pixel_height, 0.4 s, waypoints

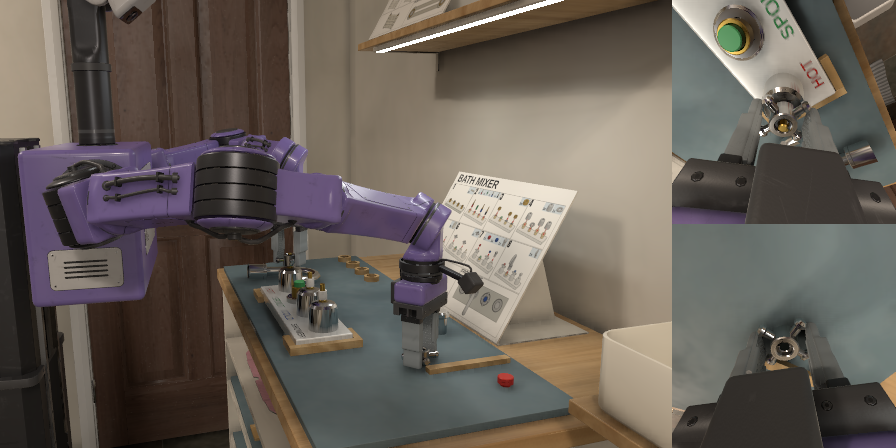R 129 366 891, 0 100 0, 54 1 84, 44. L -102 292 1242, 0 100 0, -88 0 47, 44. Base. Camera 395, 0 17 98, 100 1 0

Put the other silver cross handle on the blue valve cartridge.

R418346039500500500490 L289258100500500500512 B500500500
